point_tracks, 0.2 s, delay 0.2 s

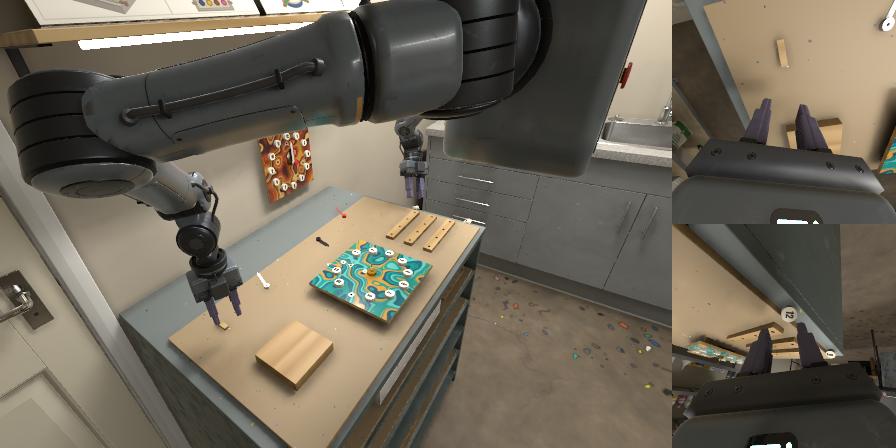R 294 -109 1240, 3 100 -8, 90 0 43, 36. L -241 194 731, 7 85 52, 85 -32 42, 36. Base. Camera 633, -7 -85 -52
0: (412.5, 162.1, 1.250)
1: (408.1, 193.4, 1.228)
2: (420.3, 194.1, 1.252)
10: (210.8, 268.7, 0.669)
11: (237.6, 305.9, 0.743)
12: (212.3, 317.1, 0.720)
base: (0.000, 0.000, 0.000)

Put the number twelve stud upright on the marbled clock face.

0: (412.7, 163.1, 1.269)
1: (408.9, 193.7, 1.242)
2: (420.7, 194.5, 1.267)
10: (210.8, 269.0, 0.668)
11: (237.7, 306.2, 0.743)
12: (212.4, 317.3, 0.719)
